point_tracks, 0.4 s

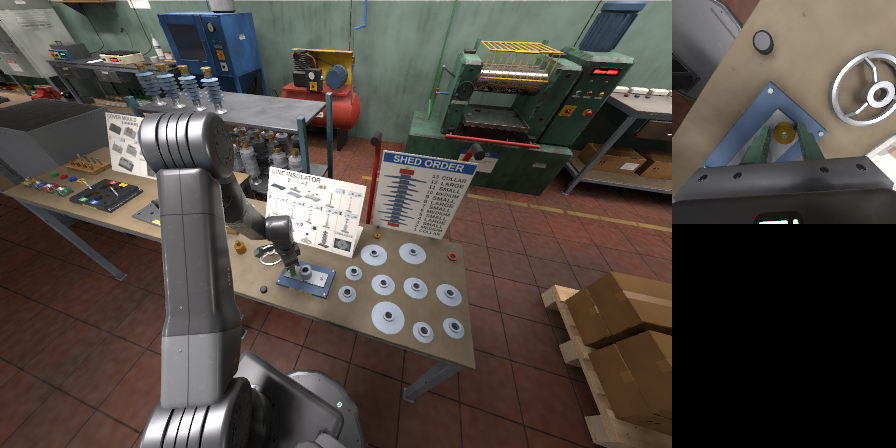R -173 170 854, 0 70 71, -48 -62 62, 38. Base. Head -62 45. Camera 763, 0 -71 -71
0: (284.6, 247.9, 0.768)
1: (292.5, 273.4, 0.836)
2: (287.0, 262.1, 0.872)
base: (0.000, 0.000, 0.000)
head: (-1.089, 0.784)

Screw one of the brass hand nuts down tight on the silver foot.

0: (284.4, 248.0, 0.769)
1: (290.4, 271.5, 0.842)
2: (288.6, 264.1, 0.865)
